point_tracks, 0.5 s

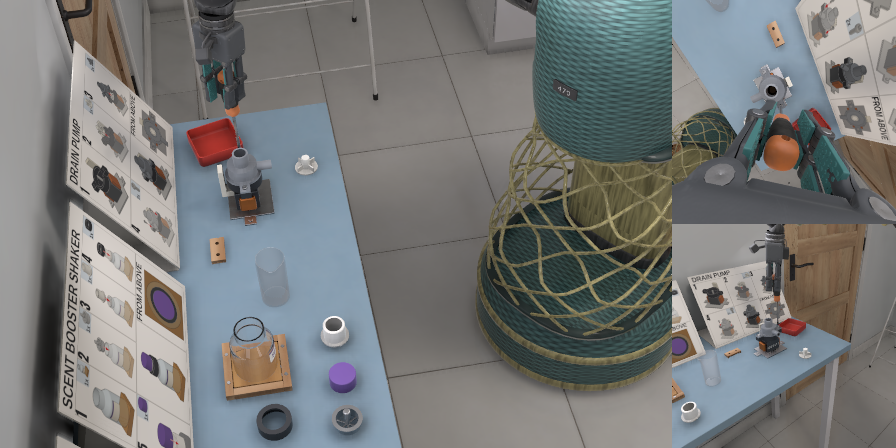R -209 -250 1870, 2 72 69, -83 -38 41, 31. Camera 1433, -6 -68 -73
0: (218.0, 35.9, 1.787)
1: (234.8, 94.6, 1.860)
2: (213.7, 85.9, 1.881)

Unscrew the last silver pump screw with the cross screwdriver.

0: (213.6, 19.4, 1.750)
1: (220.0, 77.0, 1.830)
2: (217.8, 70.4, 1.844)
